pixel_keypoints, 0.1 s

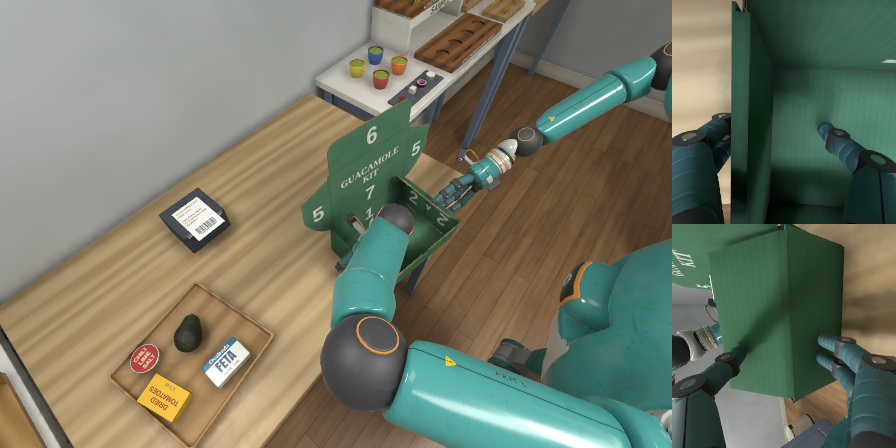R 259 -48 814, -77 62 19, 39 22 89, 79, tips 0 -51 146, 12 45 147, -12 45 147. L 55 87 810, -21 37 90, 77 -51 39, 74, tips 0 46 145, 12 -45 147, -12 -45 147. Base. Camera 1564, -1 -56 -83

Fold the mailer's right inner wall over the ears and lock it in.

R639429508595473525602482514t500507500i500497500m500497500 L537529507536537508506570503t500505500i500500500m500499500
